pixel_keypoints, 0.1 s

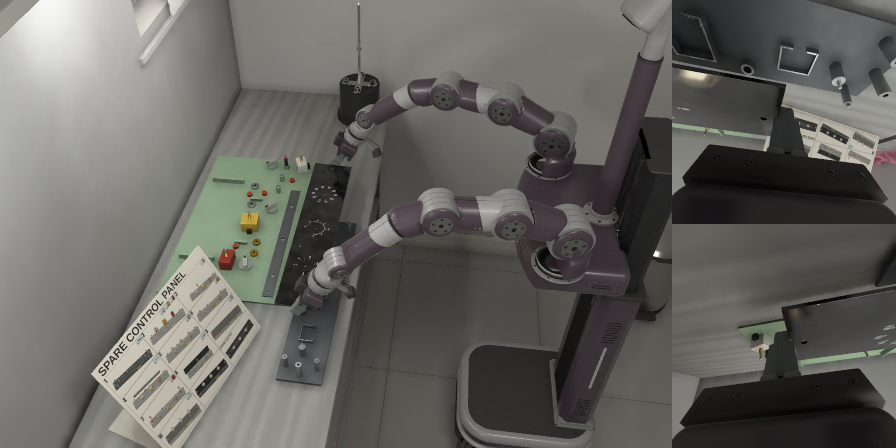R -5 -197 2200, -47 57 68, -17 69 -70, 0. L -103 222 1766, -49 58 65, -15 68 -72, 0. Base. Camera 2309, -3 -72 -69

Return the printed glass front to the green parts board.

R515372498498406497497412497 L481587501459626502462617502 B501499500
